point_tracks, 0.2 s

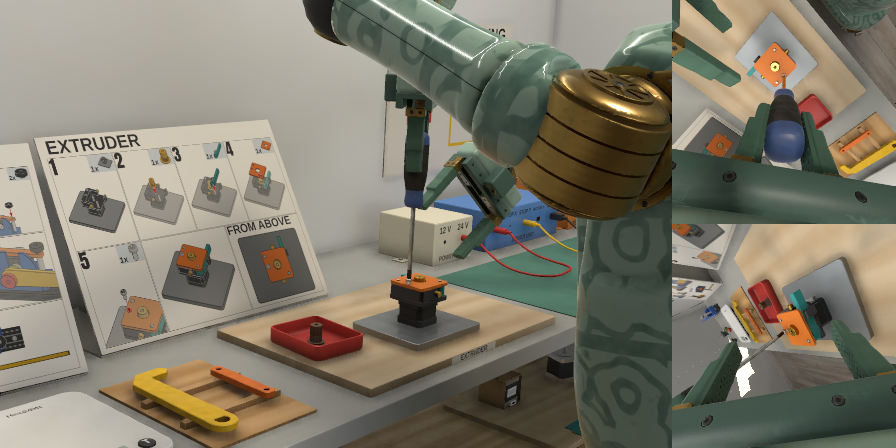R 155 4 1383, -65 70 -29, 58 70 41, 90. L 106 -84 1280, -4 97 23, -22 21 -95, 29. Base. Camera 450, 4 -97 -22
0: (494.0, 168.0, 1.417)
1: (422.8, 198.2, 1.360)
2: (463.5, 252.2, 1.405)
10: (420.7, 68.1, 1.253)
11: (412.6, 162.4, 1.256)
12: (417.9, 156.9, 1.303)
base: (0.000, 0.000, 0.000)

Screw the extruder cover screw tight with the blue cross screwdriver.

0: (493.8, 168.0, 1.417)
1: (422.6, 198.2, 1.360)
2: (463.4, 252.1, 1.405)
10: (420.9, 68.5, 1.253)
11: (412.8, 161.0, 1.271)
12: (418.5, 159.1, 1.289)
